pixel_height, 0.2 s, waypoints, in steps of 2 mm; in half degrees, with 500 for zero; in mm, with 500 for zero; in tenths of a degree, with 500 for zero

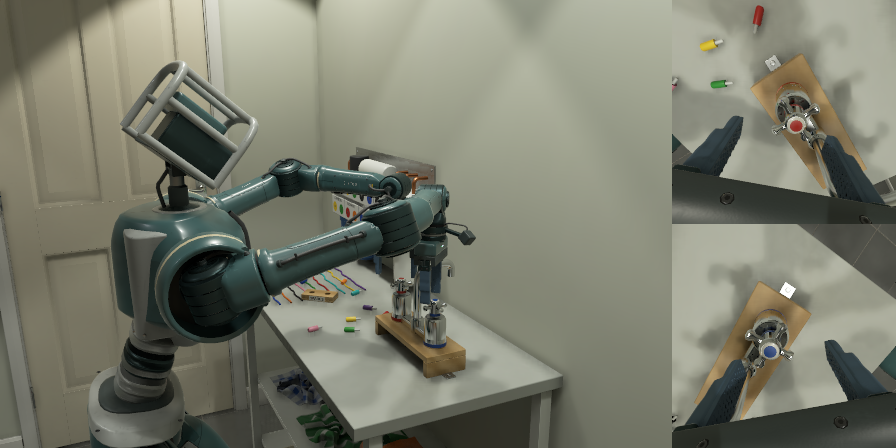R 195 467 1233, -1 100 -7, -40 -7 -91, 80. L 134 466 1387, 0 100 0, 91 0 -41, 80. Base. Camera 1444, -1 24 97, 100 3 0

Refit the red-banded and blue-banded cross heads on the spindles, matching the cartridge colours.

R417284502502500500500 L379260503 B500500500
